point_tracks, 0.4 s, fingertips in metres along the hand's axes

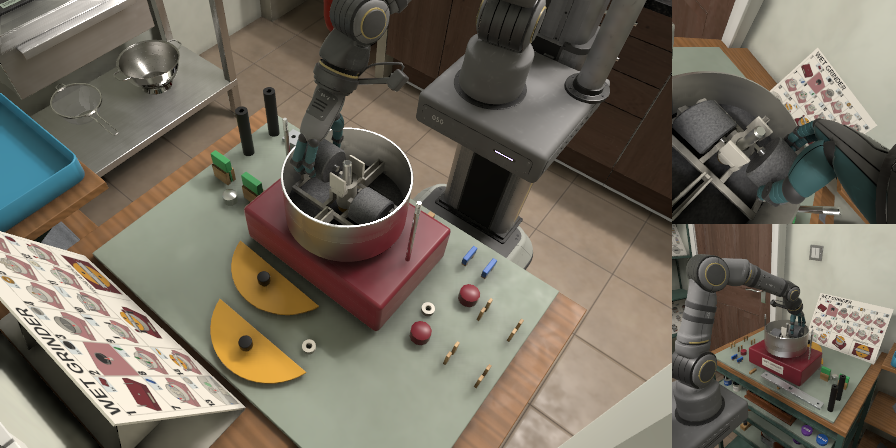R -21 -102 829, 3 53 84, -64 66 -40, 51, tips 13 6 105, 18 70 105, 4 70 105. Base. Camera 828, 0 -59 -81
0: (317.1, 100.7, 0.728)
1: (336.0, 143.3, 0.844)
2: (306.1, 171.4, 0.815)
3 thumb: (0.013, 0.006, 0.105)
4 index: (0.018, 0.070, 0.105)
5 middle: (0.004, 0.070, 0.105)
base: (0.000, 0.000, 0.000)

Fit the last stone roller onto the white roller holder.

0: (318.4, 109.6, 0.742)
1: (333.9, 153.3, 0.854)
2: (310.5, 175.2, 0.832)
3 thumb: (0.016, 0.041, 0.096)
4 index: (0.017, 0.047, 0.100)
5 middle: (0.004, 0.057, 0.102)
